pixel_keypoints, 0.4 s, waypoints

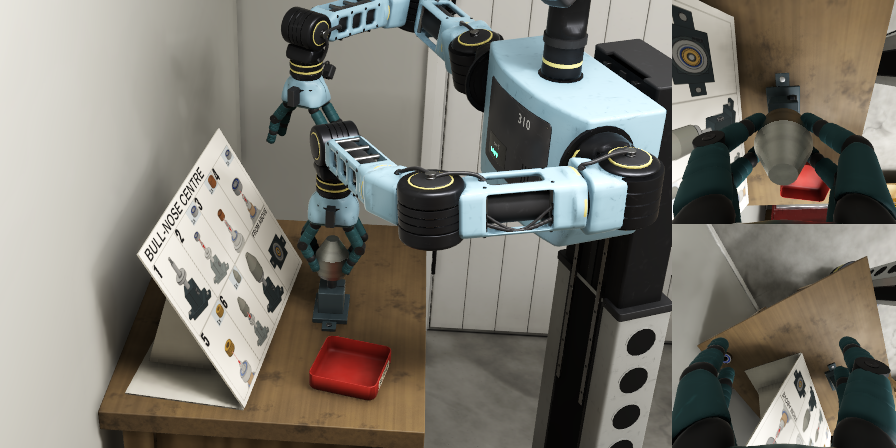R -55 -153 2016, -1 86 52, 86 27 -43, 112, tips 19 -66 131, 19 66 131, -19 66 131, -19 -66 131. L -6 60 1845, -2 86 51, 99 8 -10, 34, tips 20 24 130, 19 -26 131, -19 -26 131, -19 26 131. Base. Camera 1108, 2 -86 -52

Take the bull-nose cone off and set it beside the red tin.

R470287500t500500500i500500500m500500500r500500500 L498437492507532493485528492t499469485i500547471m500547470r500454471 B500500500
